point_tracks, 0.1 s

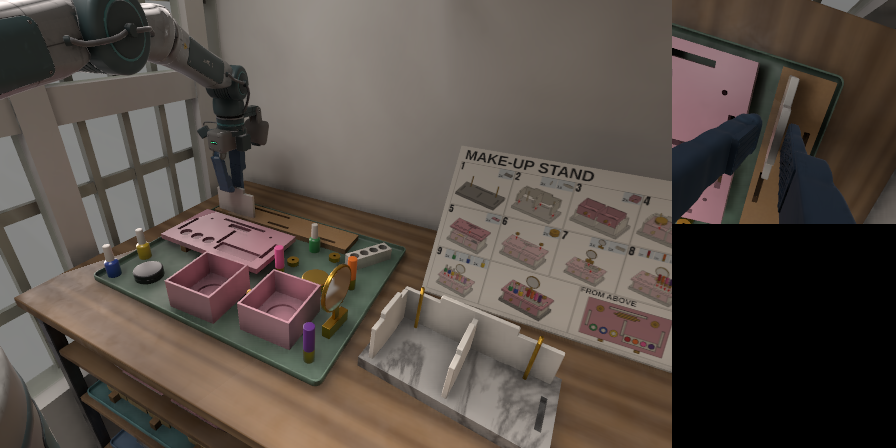R -254 -100 950, -4 88 48, 46 -41 79, 23. Base. Camera 483, 4 -87 -49
0: (231.2, 137.7, 0.892)
1: (229.7, 186.8, 0.933)
2: (241.0, 181.3, 0.966)
base: (0.000, 0.000, 0.000)

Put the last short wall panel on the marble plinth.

0: (231.3, 144.8, 0.900)
1: (229.9, 193.1, 0.941)
2: (241.1, 187.4, 0.975)
